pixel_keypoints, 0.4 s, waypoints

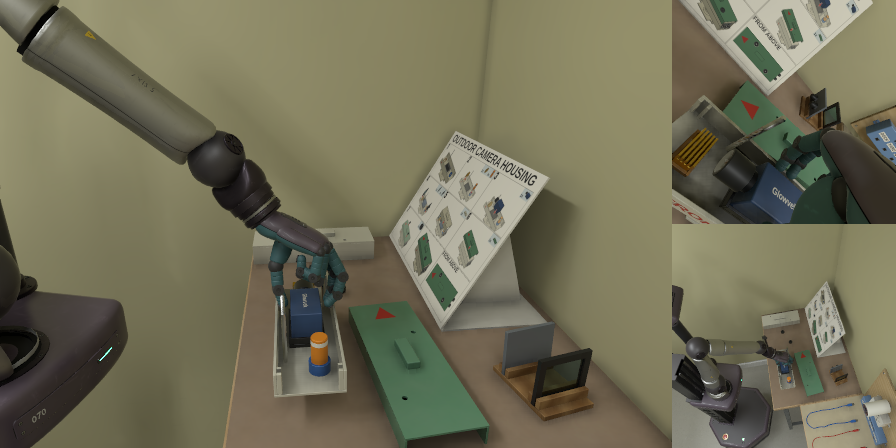R -43 108 696, 3 99 16, 99 -5 10, 52, tips 15 12 124, 24 79 125, 7 79 126, -10 42 57, -22 42 52. Base. Camera 455, 0 -93 -35

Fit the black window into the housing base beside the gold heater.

R467460484444585485495581486t500500500i500503500m500503500r500499505l501498506 B500500500
